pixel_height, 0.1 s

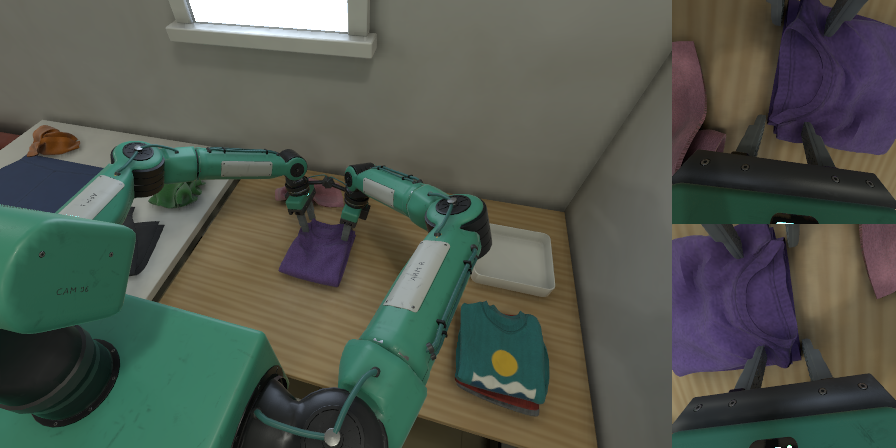R -9 844 670, -21 97 -9, 28 14 95, 48. L -130 841 707, 13 97 -19, -28 -14 -95, 48. Base. Camera 871, -4 77 64, 100 5 0

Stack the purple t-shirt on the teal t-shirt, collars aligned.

R346231024 L308222026500500500500 B500500500
